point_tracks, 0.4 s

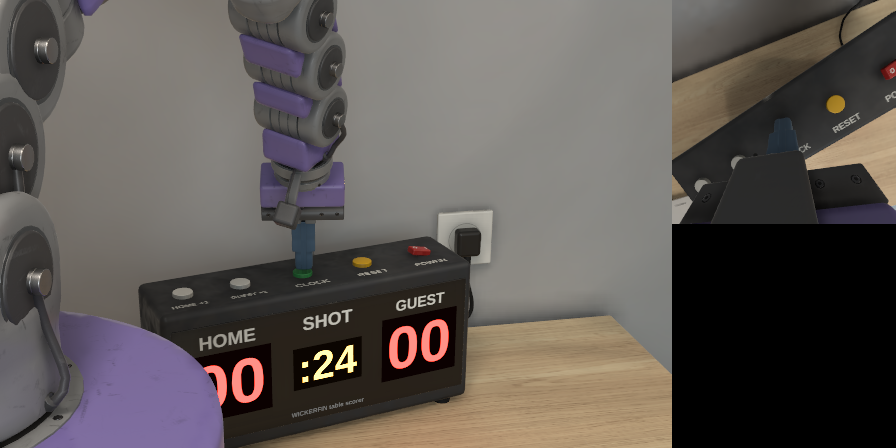R -39 37 1260, 0 77 64, 100 -1 2, 0. Camera 679, 0 -94 -34
0: (301.3, 174.7, 1.184)
1: (294.7, 253.9, 1.260)
2: (311.1, 253.7, 1.261)

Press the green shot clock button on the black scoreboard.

0: (301.4, 167.1, 1.179)
1: (294.7, 247.3, 1.255)
2: (311.3, 247.1, 1.255)
